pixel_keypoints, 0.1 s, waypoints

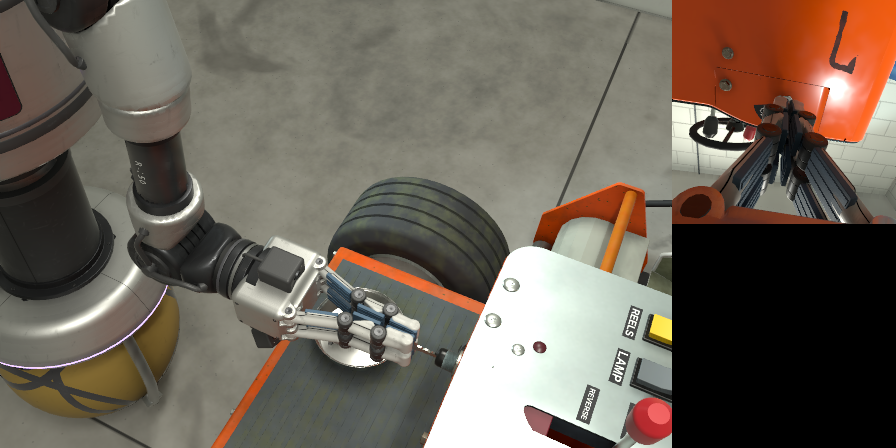R 58 109 698, 89 36 -29, 45 -72 52, 2. Camera 1051, 1 -64 -77

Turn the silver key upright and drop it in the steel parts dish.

R434583518536663520543642517
